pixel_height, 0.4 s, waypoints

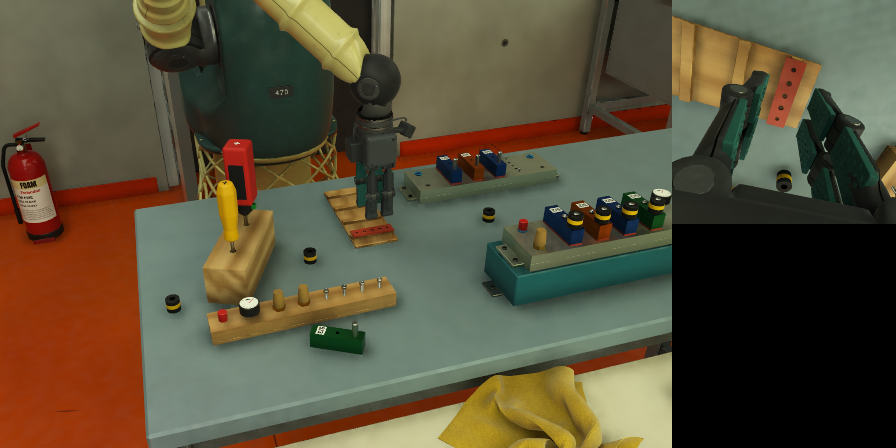R 57 601 1063, 1 100 1, 29 1 -96, 38. Base. Camera 677, -1 52 85, 100 2 0

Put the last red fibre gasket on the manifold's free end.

R371223030499501500500 B500500500
